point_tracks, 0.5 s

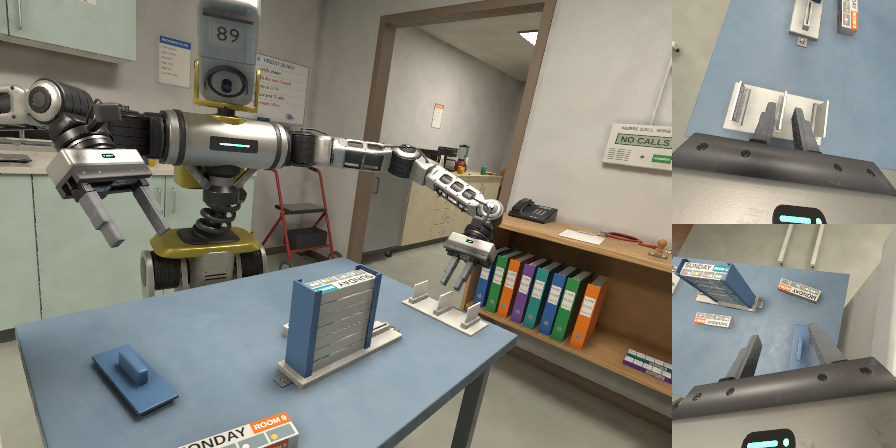R -271 9 513, 54 84 -5, -35 18 -92, 66. L 276 140 890, -55 79 -27, -70 -26 67, 24. Base. Camera 1232, 13 -96 -24
0: (93.2, 157.1, 0.519)
1: (162.3, 223.9, 0.552)
2: (109.6, 236.1, 0.474)
10: (473.2, 241.1, 0.923)
11: (442.3, 278.3, 0.905)
12: (459.0, 284.9, 0.876)
base: (0.000, 0.000, 0.000)

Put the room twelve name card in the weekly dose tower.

0: (75.4, 154.8, 0.517)
1: (143.7, 222.9, 0.541)
2: (82.0, 233.8, 0.465)
10: (473.3, 241.1, 0.923)
11: (442.5, 278.3, 0.905)
12: (459.2, 285.0, 0.876)
